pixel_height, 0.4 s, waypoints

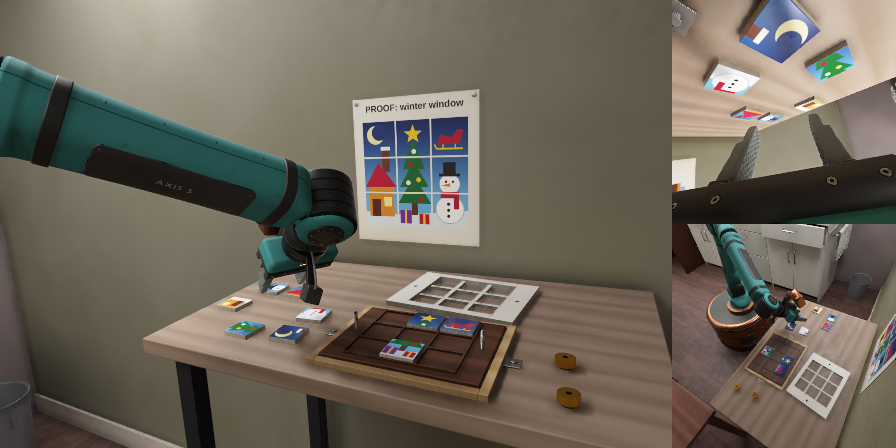R -105 249 774, -37 65 67, -87 0 -49, 57. Camera 326, -1 20 98, 100 6 0

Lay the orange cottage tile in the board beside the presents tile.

R242274067499447500500
